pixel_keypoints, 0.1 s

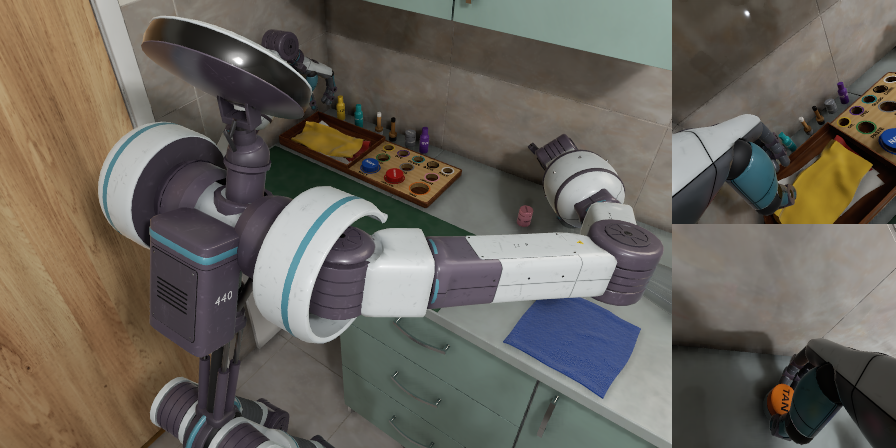R 651 -33 1454, 4 76 65, 96 -21 18, 46, tips 22 24 153, 30 91 154, 5 90 154. L -50 -397 1721, 4 74 67, -77 45 -46, 31, tips 21 -32 153, 30 -84 155, 6 -84 154. Base. Camera 1004, -5 -75 -66

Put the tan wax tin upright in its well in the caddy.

R746425497726480498742475496t501512498i500492498m500496499 L481266500477322499491312501t500500500i500500500m500500500 B500500500
